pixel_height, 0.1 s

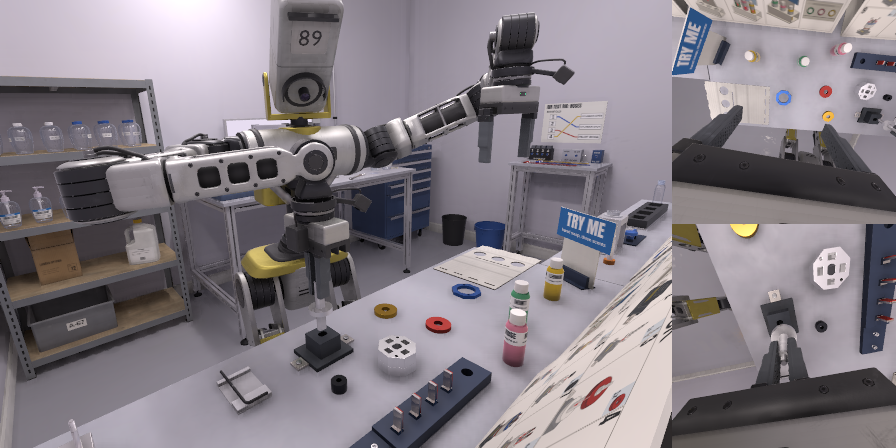R -38 266 534, 0 100 -1, 63 -1 -77, 11. L 323 78 701, 0 100 0, -85 0 -52, 110. Base. Camera 394, -1 28 96, 100 4 0

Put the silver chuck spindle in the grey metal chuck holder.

R315290122500500501489 L505153316 B500500500
